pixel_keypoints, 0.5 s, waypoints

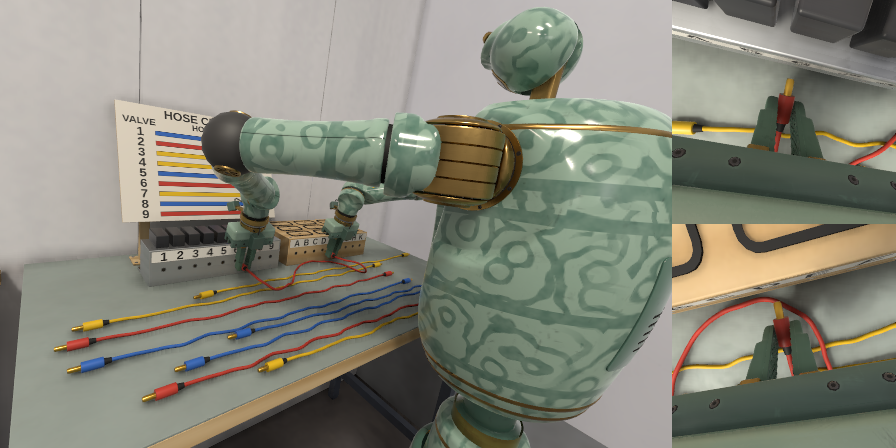R -14 94 1061, -31 86 41, 75 -5 66, 15. L -244 107 855, -31 86 41, 75 -4 67, 15. Base. Camera 378, 15 -96 -23

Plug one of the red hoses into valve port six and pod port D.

R504493509491540513495540504 L414499511409556504402557516 B500500500
